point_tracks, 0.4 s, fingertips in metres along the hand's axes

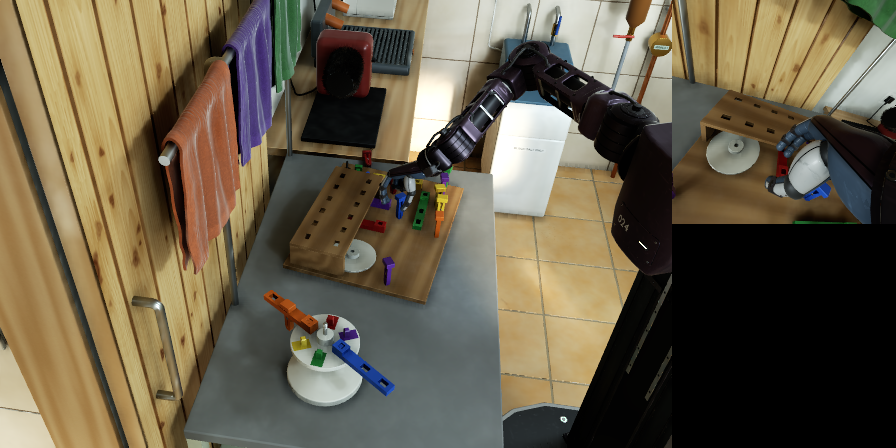R 134 -48 1532, -19 88 44, -81 -40 44, 33, tips 12 16 104, 20 62 105, 5 62 105, -8 34 56, -18 33 50. Base. Camera 1093, 2 -76 -65
0: (406.1, 153.3, 1.479)
1: (403.6, 206.4, 1.521)
2: (383.8, 197.4, 1.544)
3 thumb: (0.012, 0.016, 0.104)
4 index: (0.020, 0.062, 0.105)
5 middle: (0.005, 0.062, 0.105)
6 ring: (-0.008, 0.034, 0.056)
7 little: (-0.018, 0.033, 0.050)
base: (0.000, 0.000, 0.000)

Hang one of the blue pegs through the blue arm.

0: (418.6, 136.3, 1.559)
1: (408.1, 186.7, 1.598)
2: (394.2, 175.5, 1.631)
6 ring: (-0.008, 0.034, 0.055)
7 little: (-0.018, 0.033, 0.049)
